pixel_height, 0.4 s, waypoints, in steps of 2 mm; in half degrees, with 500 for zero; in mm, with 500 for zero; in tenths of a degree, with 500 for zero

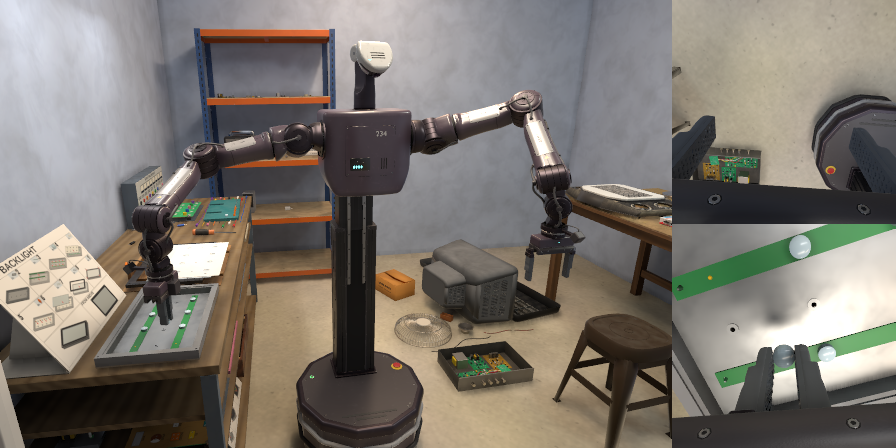R -472 592 1057, 0 100 0, 8 0 100, 17. L 609 522 1161, 0 100 0, -98 0 -18, 110. Base. Camera 1418, 0 30 96, 100 1 0

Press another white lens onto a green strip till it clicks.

R165317413500500500492 L546273448500500500500 B516510527
